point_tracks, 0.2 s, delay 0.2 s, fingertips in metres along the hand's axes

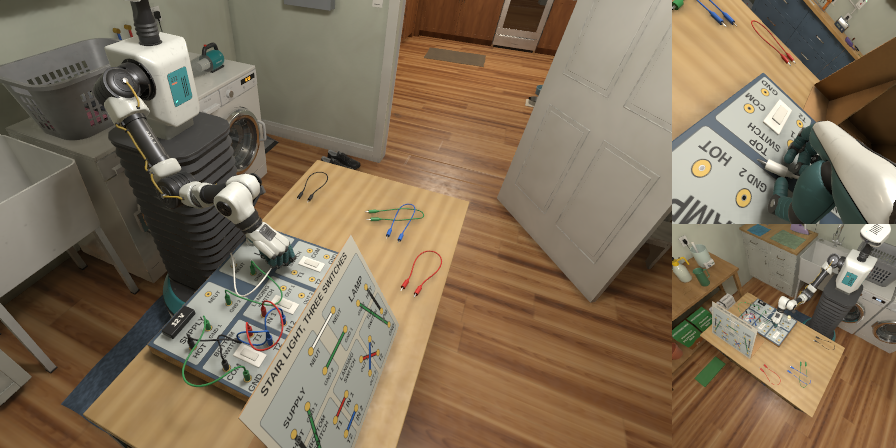R -165 110 1031, -5 76 65, 93 26 -24, 10, tips 18 29 106, 18 65 107, 6 43 74, -10 40 66, -22 39 59. Base. Camera 830, 3 -74 -67
0: (273.6, 230.0, 0.954)
1: (271.3, 260.6, 1.035)
2: (280.8, 263.7, 1.028)
3 thumb: (0.018, 0.029, 0.106)
4 index: (0.018, 0.065, 0.107)
5 middle: (0.006, 0.043, 0.074)
6 ring: (-0.010, 0.040, 0.066)
7 little: (-0.022, 0.039, 0.059)
base: (0.000, 0.000, 0.000)

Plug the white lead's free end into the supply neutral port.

0: (273.6, 232.2, 0.960)
1: (271.3, 262.6, 1.041)
2: (280.8, 265.7, 1.034)
7 little: (-0.021, 0.039, 0.060)
